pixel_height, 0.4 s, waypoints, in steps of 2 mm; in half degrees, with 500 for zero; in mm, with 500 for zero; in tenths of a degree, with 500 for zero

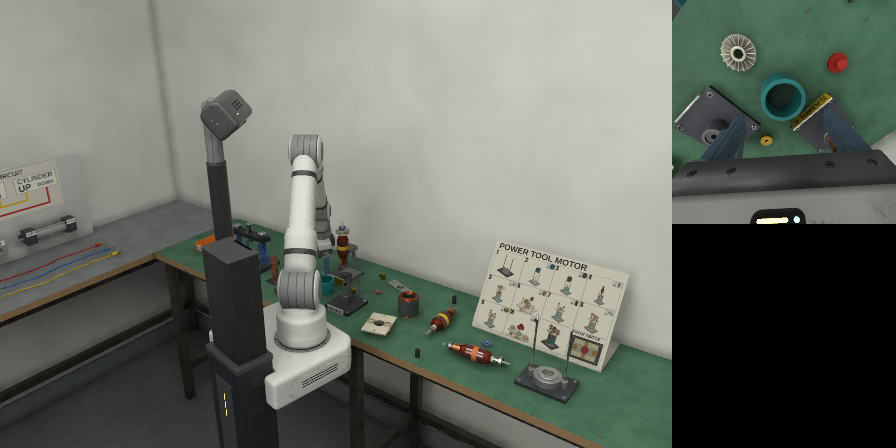R -73 975 1984, 2 99 16, -23 -15 96, 94. Base. Camera 1899, -1 38 92, 100 3 0

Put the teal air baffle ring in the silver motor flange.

R324281419482500502500 B500500500
